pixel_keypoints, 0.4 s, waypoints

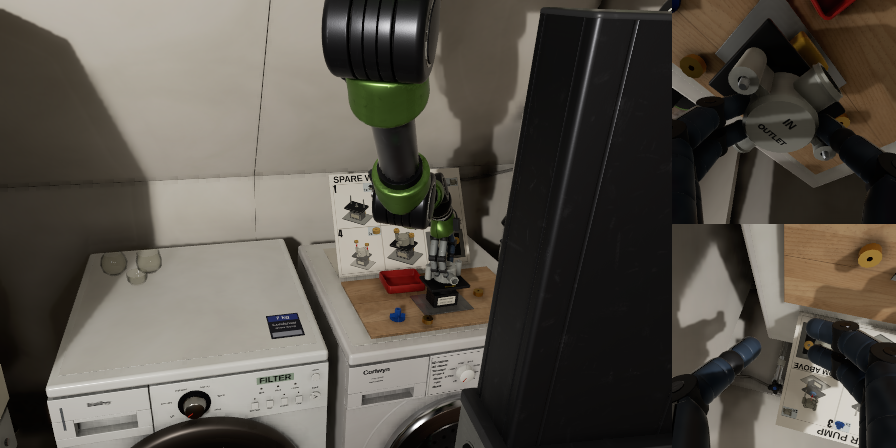R 474 54 1420, -2 41 91, -91 36 -18, 35, tips 0 -27 145, 12 25 147, -12 26 147. L 284 109 1415, 12 94 31, 51 -33 80, 47, tips 0 31 144, 12 -33 146, -12 -33 146. Base. Camera 772, 3 -92 -40

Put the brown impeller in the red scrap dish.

R696501500688525499673534500t500501500i500501500 L608467484613529481606539489t500490498i500510498m500510498 B500500500
